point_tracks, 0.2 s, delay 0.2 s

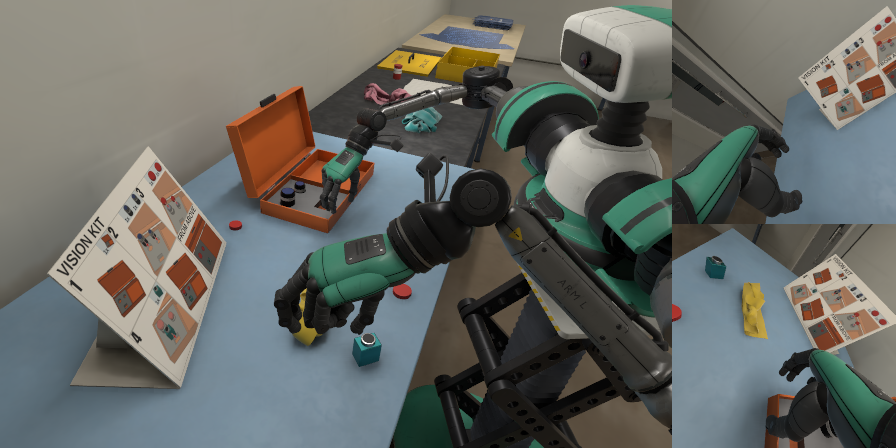R 14 -55 1137, -6 82 58, -70 38 -61, 58, tips 15 10 124, 24 83 125, 6 83 125, -10 41 66, -21 39 60. L -10 110 502, -20 81 56, 98 14 15, 56, tips 15 -11 124, 24 -82 125, 6 -83 125, -10 -40 66, -21 -39 60. Base. Camera 1555, 6 -82 -57
0: (343.7, 159.9, 1.068)
1: (350.6, 196.6, 1.160)
2: (329.6, 207.0, 1.113)
3: (0.015, 0.010, 0.124)
4: (0.024, 0.083, 0.125)
5: (0.006, 0.083, 0.125)
6: (-0.010, 0.041, 0.066)
7: (-0.021, 0.039, 0.060)
10: (349.1, 236.0, 0.435)
11: (358.6, 322.8, 0.508)
12: (293.0, 315.7, 0.496)
13: (0.015, -0.011, 0.124)
14: (0.024, -0.082, 0.125)
15: (0.006, -0.083, 0.125)
16: (-0.010, -0.040, 0.066)
17: (-0.021, -0.039, 0.060)
base: (0.000, 0.000, 0.000)

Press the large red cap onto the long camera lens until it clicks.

0: (362.1, 173.9, 1.020)
1: (363.9, 209.4, 1.118)
2: (350.7, 224.4, 1.060)
7: (-0.021, 0.039, 0.059)
10: (349.1, 236.1, 0.435)
11: (358.6, 322.9, 0.508)
12: (293.1, 315.7, 0.496)
13: (0.015, -0.012, 0.124)
14: (0.024, -0.083, 0.125)
17: (-0.022, -0.039, 0.059)
